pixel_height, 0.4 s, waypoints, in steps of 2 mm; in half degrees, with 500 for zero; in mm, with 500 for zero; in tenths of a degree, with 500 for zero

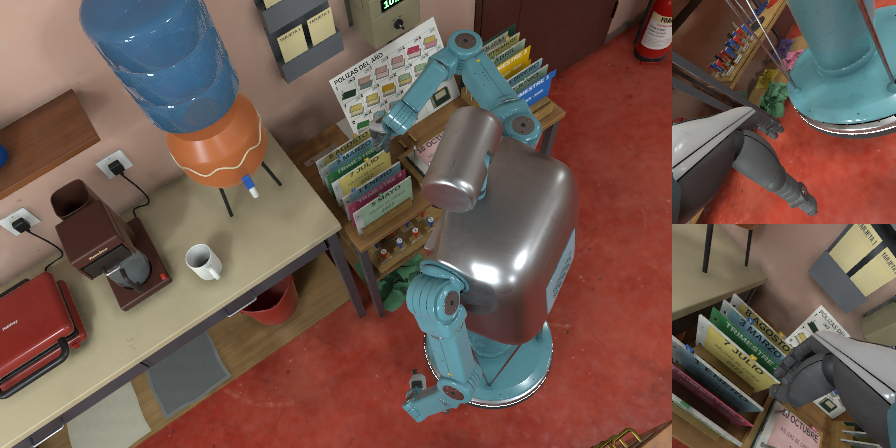R -89 1349 990, 5 100 -8, -55 9 83, 10, tips 15 33 124, 21 58 125, 4 58 125. L -44 1921 385, 1 99 -14, 7 -14 -99, 96, tips 15 12 123, 21 -106 124, 4 -106 125. Base. Camera 2327, -15 87 48, 99 17 0

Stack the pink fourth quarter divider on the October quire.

R376167476526501517495t500504500i500498500m500500500 L420393203500498499500t500500500 B500500500
